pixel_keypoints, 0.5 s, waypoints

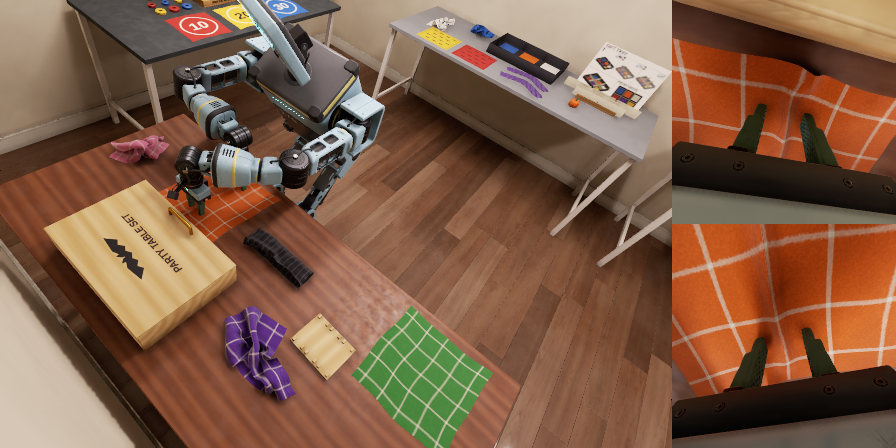R -358 -149 1331, -19 62 76, -75 -60 30, 43. L -475 -57 1228, -19 62 76, -75 -59 29, 42. Base. Camera 1005, 19 -62 -76

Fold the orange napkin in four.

R402403502407444503398433501 L357437503356468501365481504 B500500500
